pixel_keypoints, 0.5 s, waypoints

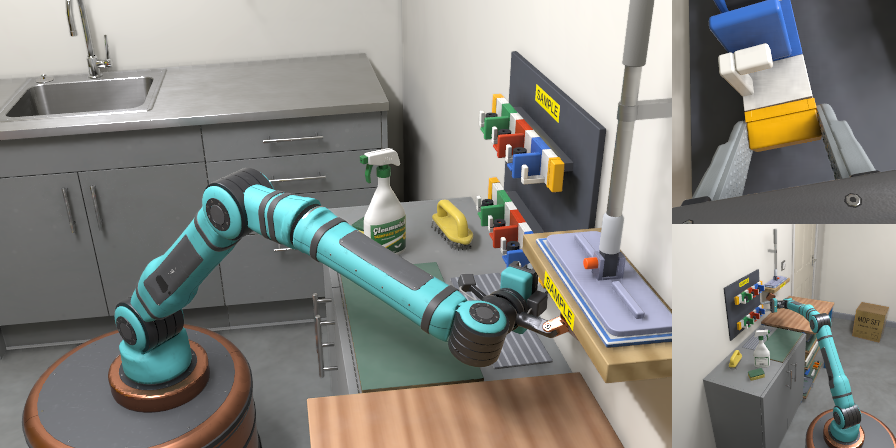R 373 89 1374, 66 -38 65, -6 -88 -46, 51. Base. Camera 1730, -5 -89 -46

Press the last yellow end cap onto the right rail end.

R673617501705601504708541499 B500500499
